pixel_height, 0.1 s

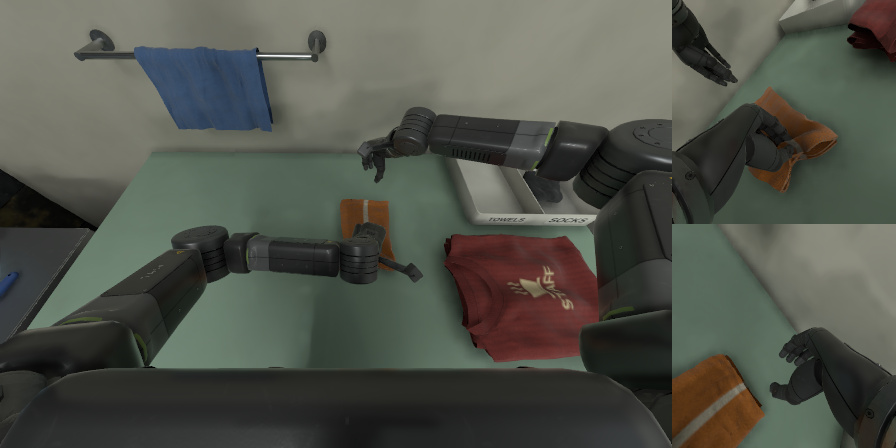R 107 468 491, 1 100 0, -37 0 93, 43, tips 14 18 124, 21 76 126, 4 76 126, -13 77 122, -28 78 110. L 98 553 276, 3 100 9, -35 10 -93, 4, tips 18 -39 123, 20 -58 125, 4 -58 125, -13 -56 122, -28 -57 109. Base. Head 0 54. Camera 575, 0 84 55, 100 0 0

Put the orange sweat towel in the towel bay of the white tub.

R371171107500500500501t500500500i500499500m500499500r500500500l500500500 L370250019500500500496t501476489i500515494m500507497r500503500l500502500 B500500500 E500500
